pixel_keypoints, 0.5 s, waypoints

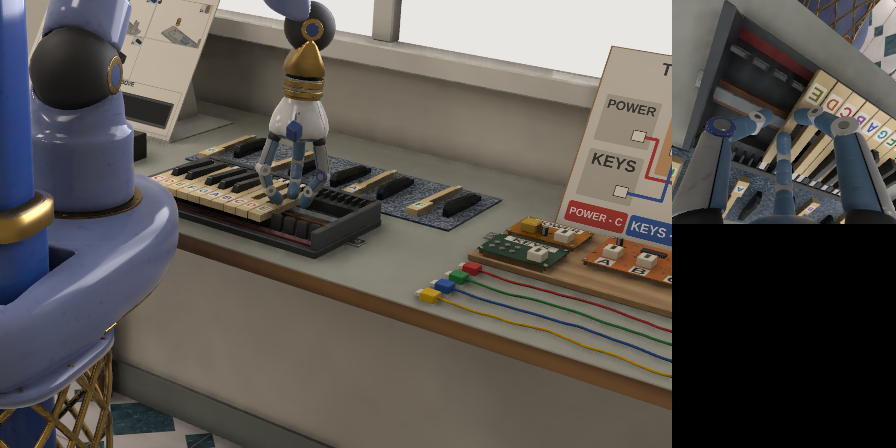R -66 -44 1680, -11 96 27, -83 -24 50, 26, tips 0 -22 147, 20 10 146, -15 9 144. Base. Camera 611, 5 -93 -35

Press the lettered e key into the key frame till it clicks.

R470316499477440496447428500t500500500i499501501m489507507 B500500500
